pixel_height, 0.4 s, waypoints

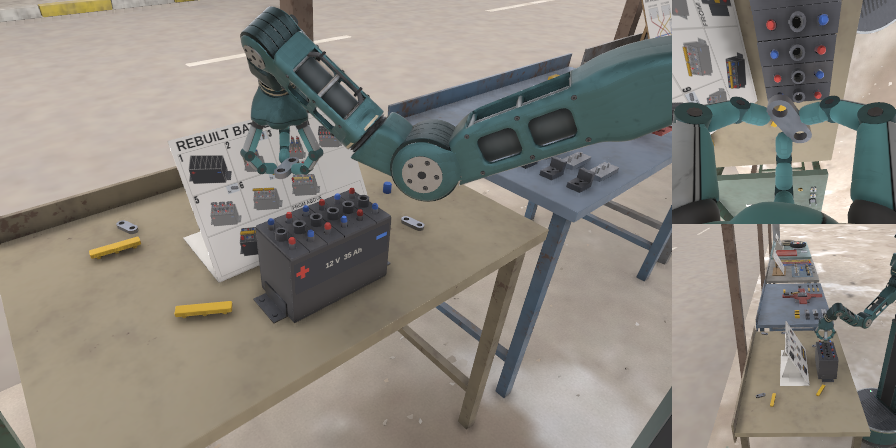R -88 392 721, -1 100 -1, 3 -1 -100, 30, tips 0 -24 135, 22 13 136, -18 10 136. Base. Camera 664, 0 57 82, 100 -1 0

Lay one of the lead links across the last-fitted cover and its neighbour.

R276201202500547500485t500503498i491491494m505502498 B500500500
